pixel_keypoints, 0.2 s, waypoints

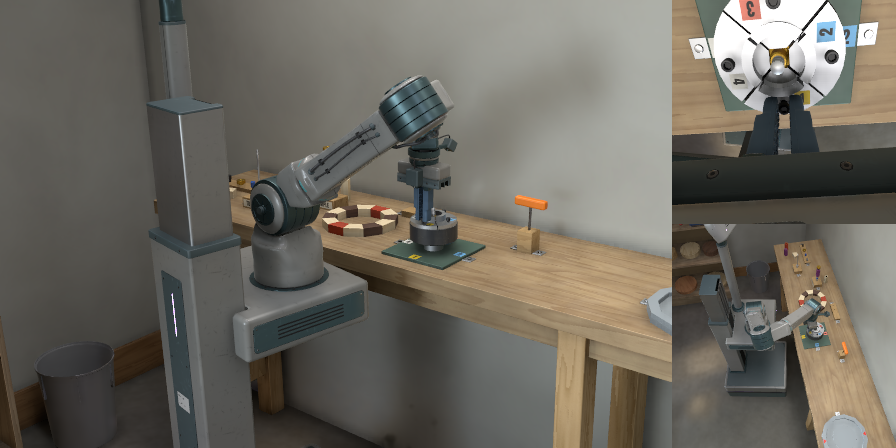R 193 -20 1975, 2 95 33, 75 20 -63, 9. Base. Camera 720, -4 -95 -32

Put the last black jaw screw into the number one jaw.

R586410501582486499589489502 B500500500
